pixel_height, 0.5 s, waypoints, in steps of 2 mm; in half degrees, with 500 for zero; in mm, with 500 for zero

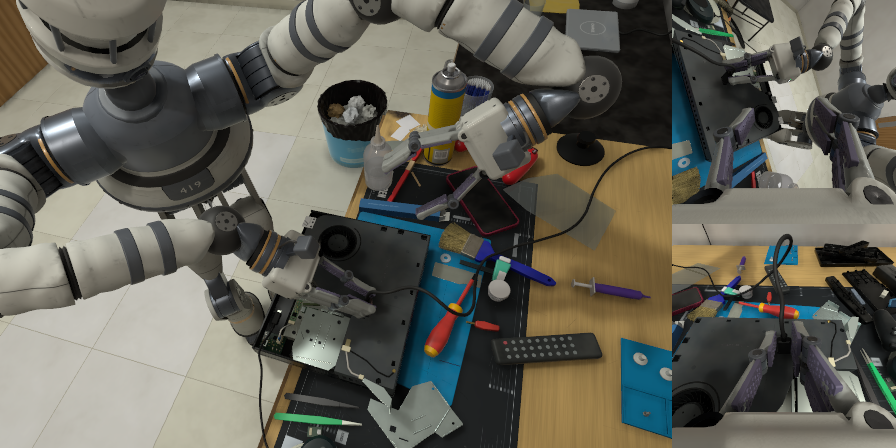R -18 580 255, 81 54 -24, -29 0 -96, 19. L 59 442 358, -85 50 -15, -51 -73 46, 75. Camera 1440, -8 82 56, 100 10 0

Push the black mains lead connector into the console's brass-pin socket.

R361302421501500501481 L410185499500500500500
